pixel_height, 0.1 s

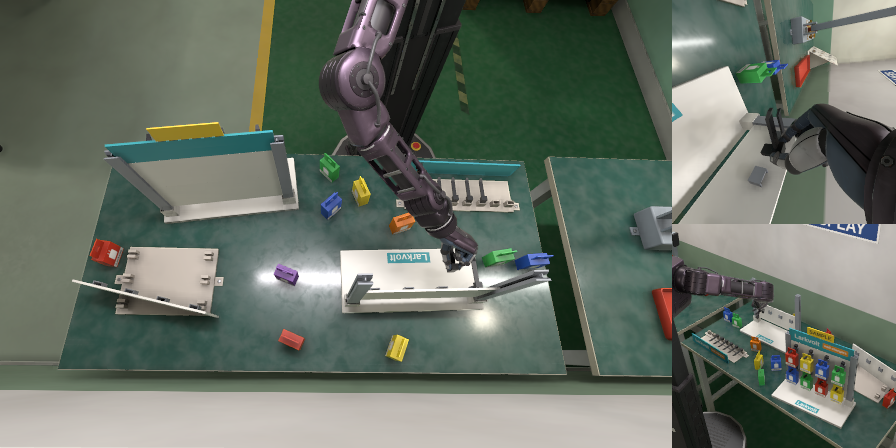R 299 752 178, 2 76 -64, 100 -1 3, 3, tips 13 29 104, 14 51 105, 6 38 53, -8 35 47, -18 35 43. Base. Camera 920, 4 94 34, 100 -4 0

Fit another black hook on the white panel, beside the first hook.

R449277176500500500497t503522491i503478490m500499501r500500500l500500501 B500500500
